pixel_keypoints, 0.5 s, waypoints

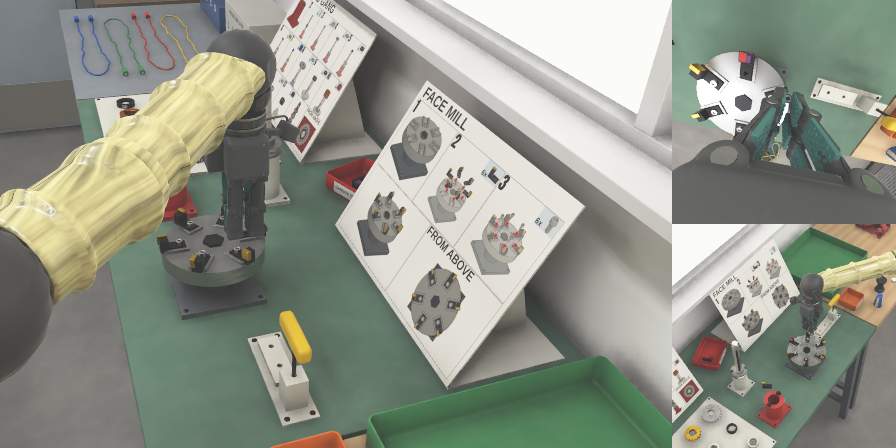R -129 -2 1005, -5 84 54, 33 53 -78, 8. Camera 700, 5 -84 -54

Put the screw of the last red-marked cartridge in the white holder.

R422504455421608454424622459
